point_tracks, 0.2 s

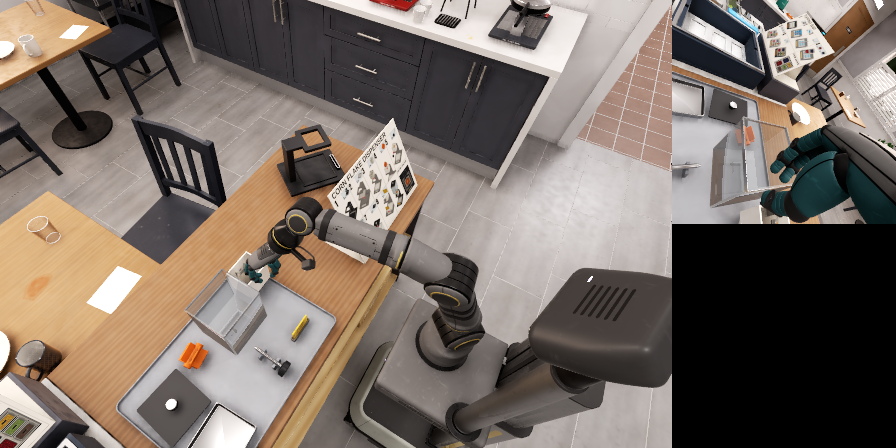R -166 122 875, -1 57 82, -97 19 -15, 18, tips 13 24 104, 20 54 105, 5 55 105. Base. Camera 1991, 2 -57 -82
0: (256.9, 248.5, 0.777)
1: (272.9, 272.9, 0.878)
2: (256.9, 276.3, 0.872)
3: (0.013, 0.024, 0.104)
4: (0.020, 0.054, 0.105)
5: (0.005, 0.055, 0.105)
base: (0.000, 0.000, 0.000)

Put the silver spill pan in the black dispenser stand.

0: (257.1, 248.2, 0.777)
1: (273.1, 272.7, 0.878)
2: (257.1, 276.1, 0.873)
base: (0.001, 0.013, 0.000)
